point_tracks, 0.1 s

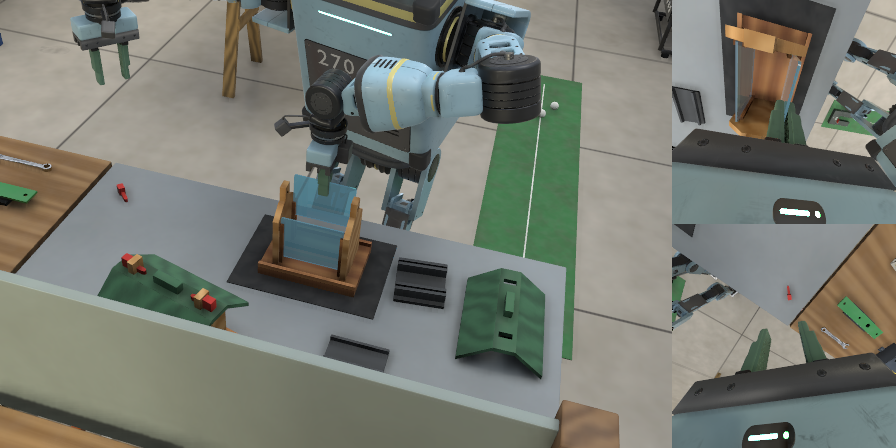R -438 -293 1395, -6 76 65, -83 32 -46, 40. L -22 -70 1383, -6 75 66, 28 -62 73, 2. Base. Camera 1022, 6 -75 -65
0: (102.5, 15.5, 1.318)
1: (126.3, 70.1, 1.409)
2: (96.7, 77.1, 1.381)
10: (326.8, 135.2, 1.304)
11: (325.3, 183.5, 1.391)
12: (321.9, 190.1, 1.375)
base: (0.000, 0.000, 0.000)

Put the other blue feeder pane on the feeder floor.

0: (102.5, 15.7, 1.318)
1: (126.4, 70.3, 1.409)
2: (96.8, 77.2, 1.382)
10: (325.9, 147.3, 1.322)
11: (324.3, 194.4, 1.408)
12: (321.2, 200.5, 1.393)
